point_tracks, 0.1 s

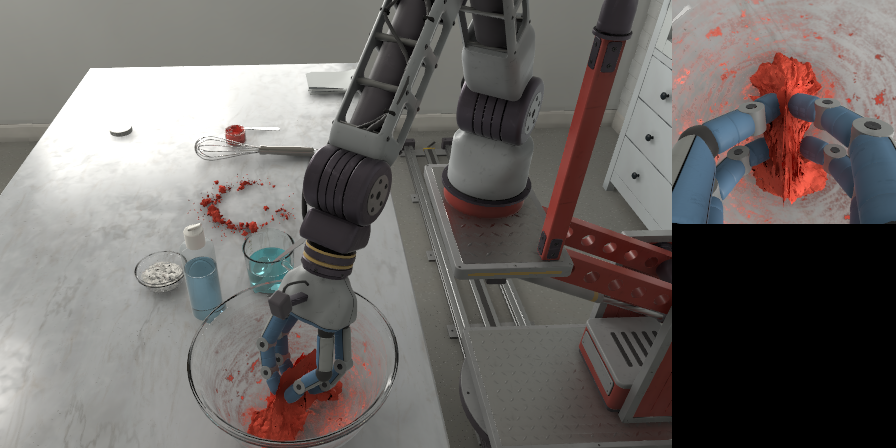R -49 192 707, -25 94 24, -84 -33 43, 3, tips 19 -8 146, 18 11 146, -18 19 145, -18 -16 144. Base. Camera 645, 0 -80 -61
0: (318.3, 291.4, 0.678)
1: (301.9, 385.9, 0.702)
2: (286.8, 377.5, 0.712)
3: (0.019, -0.008, 0.146)
4: (0.018, 0.011, 0.146)
5: (-0.018, 0.019, 0.145)
6: (-0.018, -0.016, 0.144)
base: (0.000, 0.000, 0.000)

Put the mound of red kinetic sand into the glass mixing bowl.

0: (318.2, 290.8, 0.677)
1: (301.1, 384.9, 0.702)
2: (287.7, 377.4, 0.711)
3: (0.018, -0.004, 0.144)
4: (0.018, 0.003, 0.142)
5: (-0.018, 0.014, 0.143)
6: (-0.018, -0.011, 0.143)
